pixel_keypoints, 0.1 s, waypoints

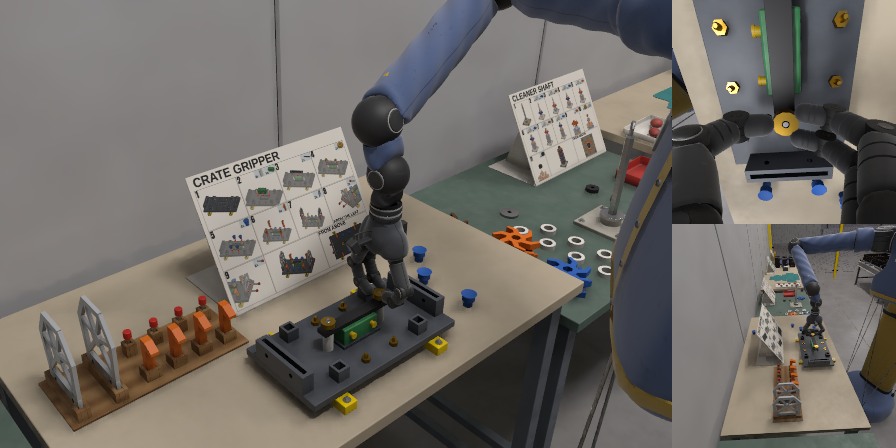R 86 139 1404, -2 87 50, -57 -42 71, 18, tips 0 -22 158, 15 20 160, -15 18 160. Base. Camera 919, 1 -86 -50

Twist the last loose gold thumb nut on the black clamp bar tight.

R546528500549615498536597501t500498500i500495500m500501500 B500500500
